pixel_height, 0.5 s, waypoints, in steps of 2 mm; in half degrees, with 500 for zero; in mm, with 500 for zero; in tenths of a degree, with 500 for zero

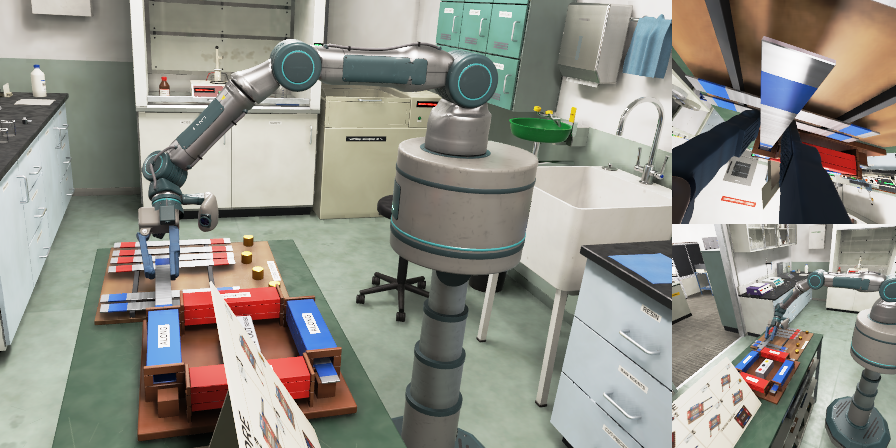R -312 548 1126, 21 67 -71, 96 -1 27, 29. Base. Camera 1492, 2 35 94, 100 -6 0

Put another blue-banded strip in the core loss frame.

R169273473500500500471
